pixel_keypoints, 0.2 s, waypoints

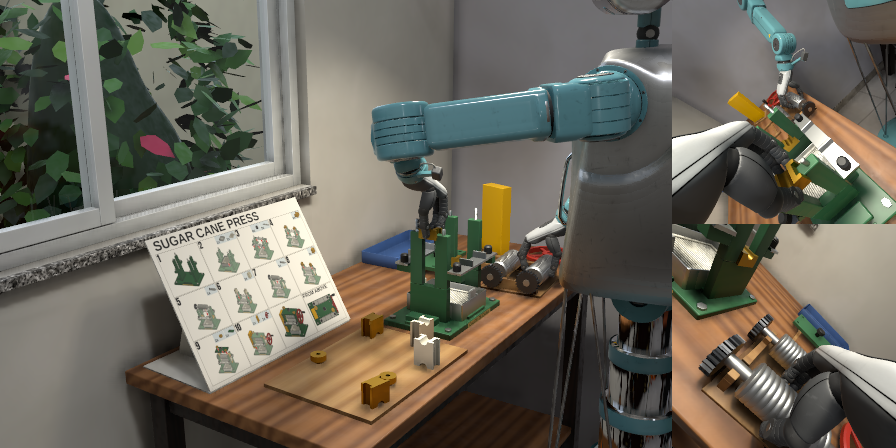R 500 114 1863, 3 97 26, -84 -11 53, 42, tips 15 18 124, 22 75 125, 4 76 125. L 201 14 1605, -1 97 23, -60 18 -78, 22, tips 15 -29 124, 22 -66 125, 4 -66 126. Base. Camera 647, -2 -97 -26

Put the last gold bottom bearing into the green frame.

R703497500711569502692566498t504545482i498470490m501483495 L595448506590532509597529502t501483495i499510497m500507498
